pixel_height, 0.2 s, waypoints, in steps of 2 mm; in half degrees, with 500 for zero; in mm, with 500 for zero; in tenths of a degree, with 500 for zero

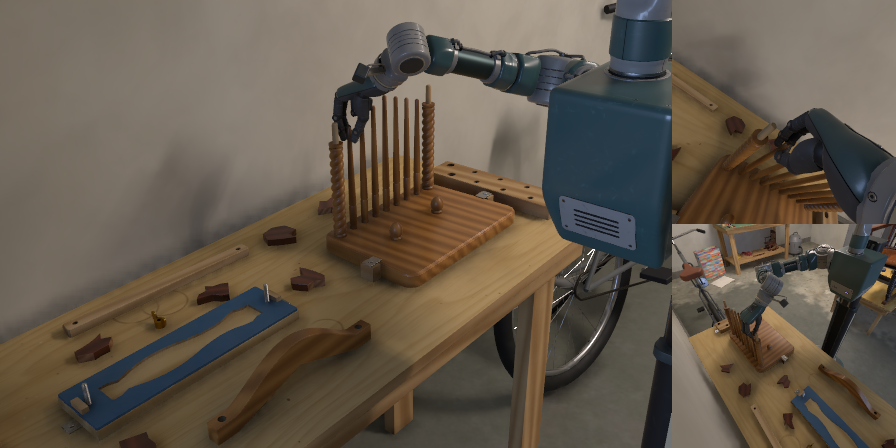R 5 521 1385, -10 99 7, -72 -12 68, 2, tips 15 40 124, 24 59 125, 7 54 124, -9 41 59, -21 38 54. Base. Camera 1558, -2 46 89, 100 5 0

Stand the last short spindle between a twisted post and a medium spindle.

R351134519500500500504t500498500i500503500m500503500r500499500l501500500 B500500500
